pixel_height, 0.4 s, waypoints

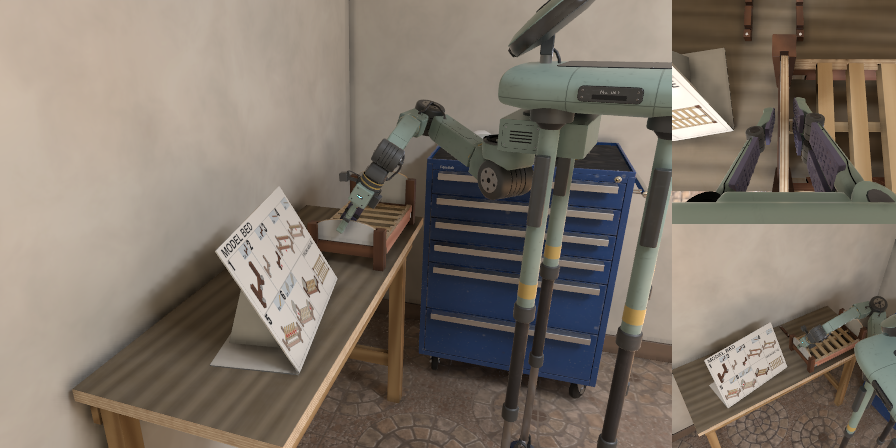R 12 538 1387, -48 86 18, 35 0 94, 22. Base. Camera 660, -1 36 93, 100 2 0

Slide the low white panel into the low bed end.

R344221132500500500501 B500500500
